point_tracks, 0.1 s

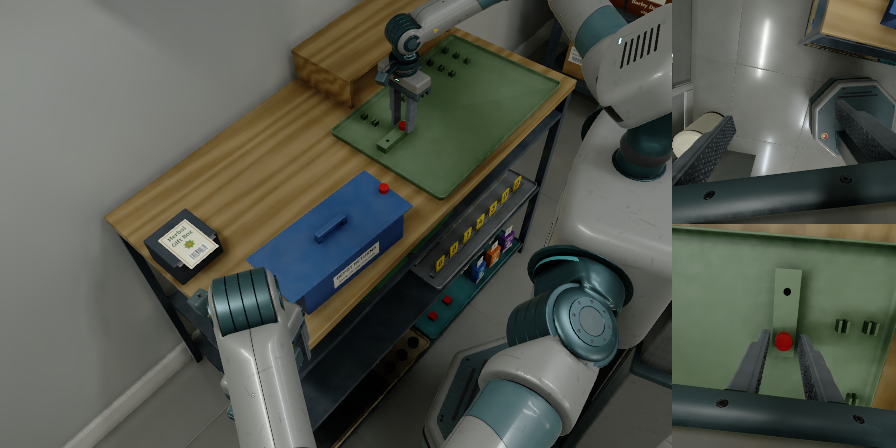R 169 -253 1503, 7 61 79, -67 -55 49, 36. L -77 244 851, 8 61 79, 39 -75 54, 128. Base. Camera 1087, -8 -61 -79
0: (402.7, 84.5, 1.408)
1: (410.2, 127.6, 1.489)
2: (393.9, 117.1, 1.517)
10: (266.7, 358.0, 0.756)
11: (302.4, 349.2, 0.890)
12: (256.9, 443.2, 0.811)
base: (0.000, 0.000, 0.000)

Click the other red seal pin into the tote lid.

0: (402.9, 84.3, 1.408)
1: (405.1, 124.0, 1.498)
2: (399.2, 120.2, 1.507)
10: (266.7, 357.9, 0.756)
11: (302.4, 349.2, 0.891)
12: (256.9, 443.1, 0.811)
